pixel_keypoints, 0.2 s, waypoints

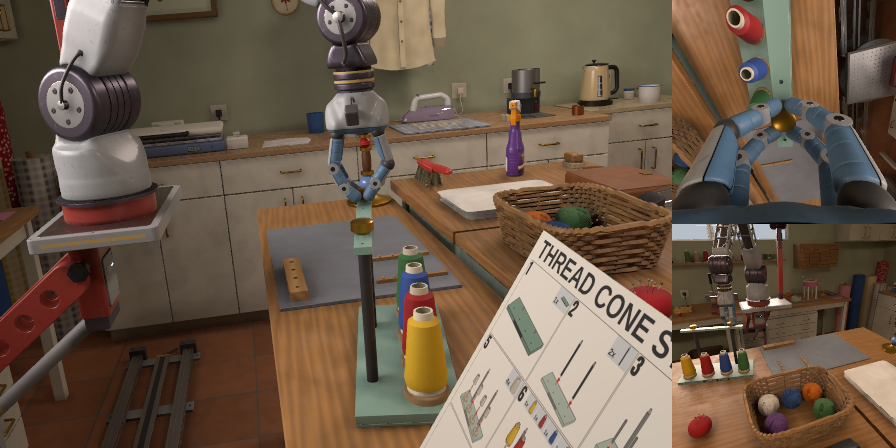R 41 -52 953, 9 96 27, -99 6 10, 2, tips 18 -9 146, 18 9 146, -18 10 146, -18 -11 147. Base. Camera 458, -8 -96 -27

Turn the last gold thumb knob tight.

R519330500535447500516448500t500496501i500504501m500503501r500497500 B500500500
